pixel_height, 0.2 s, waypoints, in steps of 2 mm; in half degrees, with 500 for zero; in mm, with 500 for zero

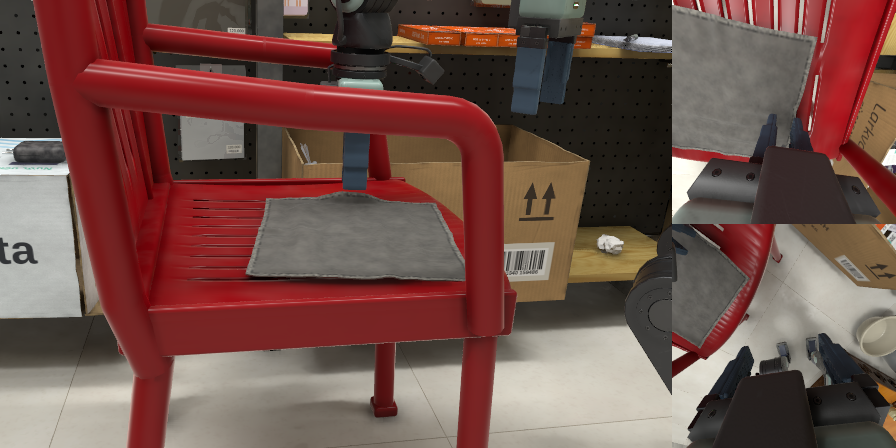R 252 118 785, 0 100 0, 57 0 82, 94. L 32 223 774, 0 100 0, -2 0 100, 22. Camera 660, 1 35 94, 100 -4 0

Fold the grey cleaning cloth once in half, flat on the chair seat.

R539097271 L350195205500500501500
